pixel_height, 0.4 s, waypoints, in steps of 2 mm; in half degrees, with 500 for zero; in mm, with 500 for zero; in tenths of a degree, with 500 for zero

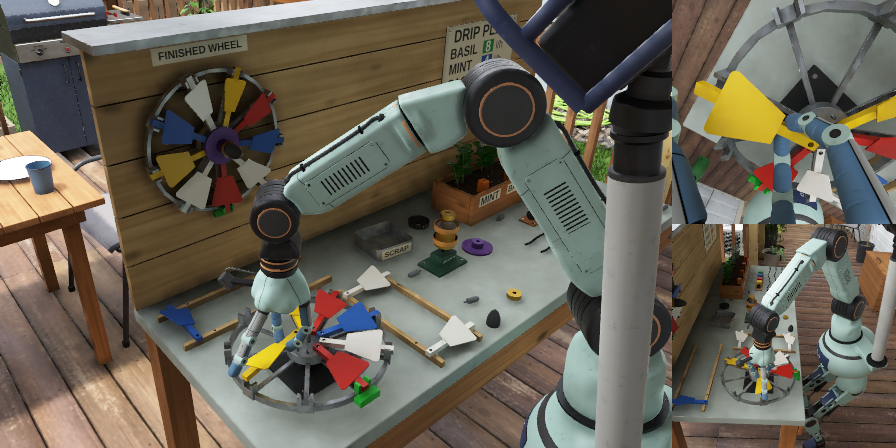R -87 655 760, 0 100 1, 64 0 77, 72, tips 0 -108 131, 11 3 147, -11 4 147. Base. Camera 1607, 0 49 87, 100 0 0

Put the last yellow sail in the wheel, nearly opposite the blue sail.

R283349467500500500485t500501500i481498491m519499491 B500500500
